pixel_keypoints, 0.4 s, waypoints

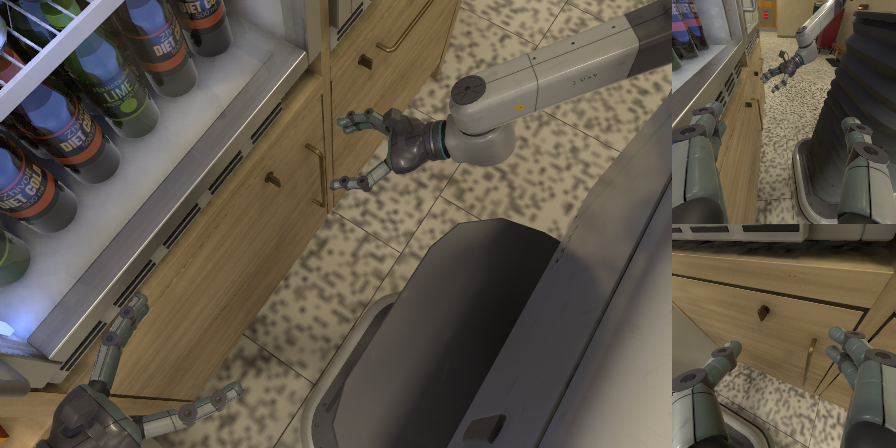R 13 -117 866, -87 6 49, 15 -92 37, 95, tips 0 -56 146, 12 56 147, -12 55 147. L -175 143 590, 60 -58 56, 78 60 -21, 126, tips 0 75 145, 12 -74 147, -12 -74 147. Camera 1475, 0 -34 -94

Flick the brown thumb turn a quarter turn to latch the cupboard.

R581367503510435496516342503t500498500i500503500m500503500 L256813500393750500302626500
